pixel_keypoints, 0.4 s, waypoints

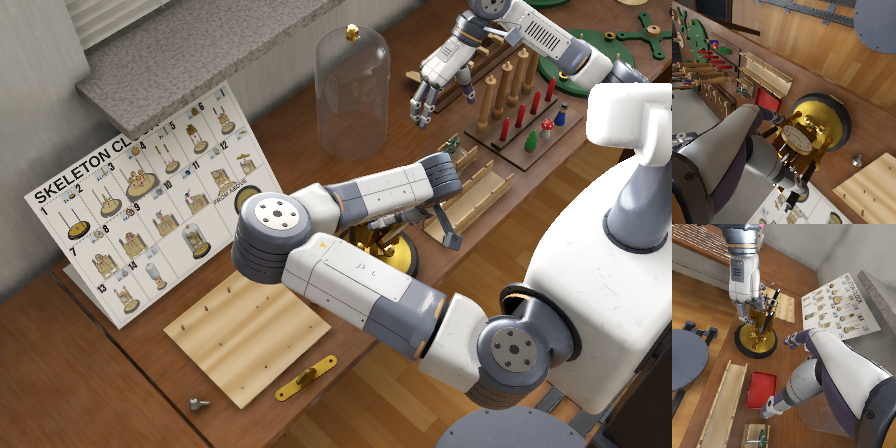R 214 -222 1435, 11 70 71, -87 41 -27, 96, tips 15 -12 123, 24 106 124, 6 106 125, -10 40 66, -22 39 60. L 110 -5 1383, -64 34 68, -68 15 -72, 96, tips 15 12 123, 23 -103 125, 6 -106 125, -10 -41 66, -21 -39 60. Base. Camera 1322, -2 -59 -81

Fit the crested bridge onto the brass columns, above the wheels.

R608250500633313500583345500t500500500i500500500m500500500r500499500l500500500 L602413478539469482578451480t500500500i500497499m500499500r500500499l500500500 B500501500
